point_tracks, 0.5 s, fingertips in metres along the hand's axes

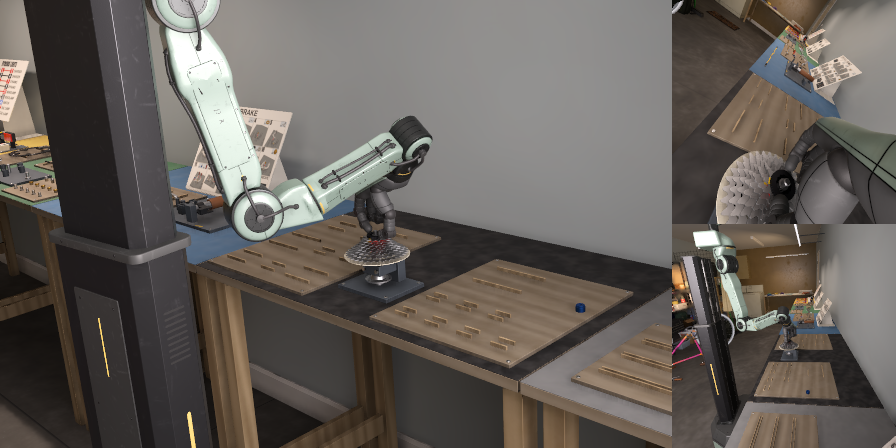R 88 25 1863, 8 95 30, -48 -23 85, 20, tips 22 28 129, 23 84 131, 8 52 89, -13 48 80. Base. Camera 691, -8 -95 -29
0: (371.9, 181.2, 1.827)
1: (380.5, 237.1, 1.846)
2: (370.7, 232.6, 1.880)
3 thumb: (0.022, 0.028, 0.129)
4 index: (0.023, 0.084, 0.131)
5 middle: (0.008, 0.052, 0.089)
6 ring: (-0.013, 0.048, 0.080)
base: (0.000, 0.000, 0.000)

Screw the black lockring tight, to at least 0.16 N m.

0: (371.9, 181.1, 1.827)
1: (379.5, 236.7, 1.848)
2: (371.4, 233.0, 1.877)
3 thumb: (0.022, 0.031, 0.129)
4 index: (0.023, 0.079, 0.131)
6 ring: (-0.013, 0.048, 0.079)
